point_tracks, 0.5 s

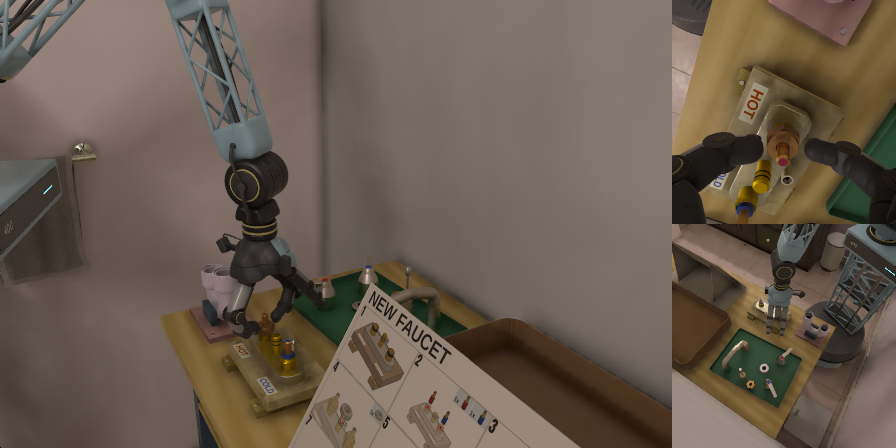R -129 183 1116, 1 93 36, 62 -29 73, 37, tips 0 -31 158, 30 118 162, 0 29 161, -30 119 162. Camera 1453, -1 -93 -36
0: (260.8, 264.1, 1.072)
1: (252.9, 330.6, 1.095)
2: (274.9, 317.9, 1.136)
3: (0.000, -0.031, 0.158)
4: (0.030, 0.118, 0.162)
5: (0.000, 0.029, 0.161)
6: (-0.030, 0.119, 0.162)

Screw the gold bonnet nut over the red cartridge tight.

0: (260.7, 264.5, 1.071)
1: (254.5, 329.9, 1.098)
2: (273.1, 319.4, 1.132)
3: (0.000, -0.026, 0.158)
4: (0.030, 0.125, 0.157)
5: (0.000, 0.023, 0.160)
6: (-0.030, 0.124, 0.157)
